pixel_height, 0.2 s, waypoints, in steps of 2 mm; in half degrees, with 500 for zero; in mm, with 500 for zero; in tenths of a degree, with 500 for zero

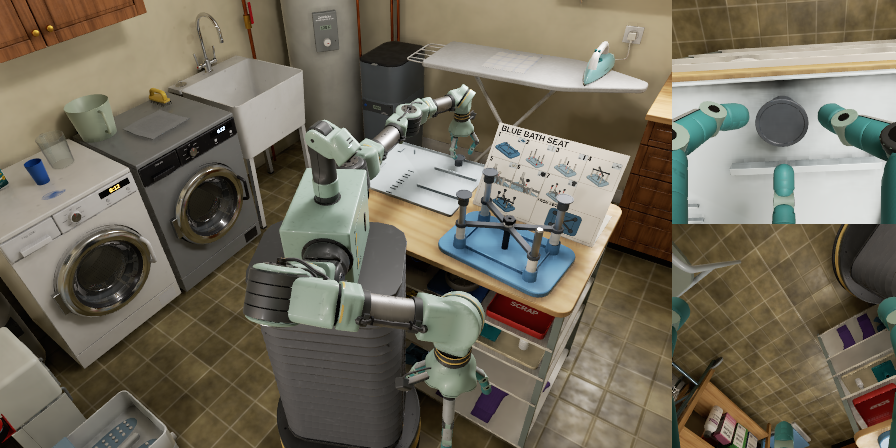R 131 840 489, 0 100 0, 19 0 98, 142, tips 0 -82 147, 71 41 147, -71 41 147. L 405 1043 1694, 4 100 6, 98 -3 -19, 59, tips 0 37 147, 33 -19 146, -32 -19 146. Base. Camera 1952, -6 63 78, 100 9 0

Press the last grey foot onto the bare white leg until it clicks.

R446402556500500500500 L458157439500500500501i500500500m500500501 B500500500
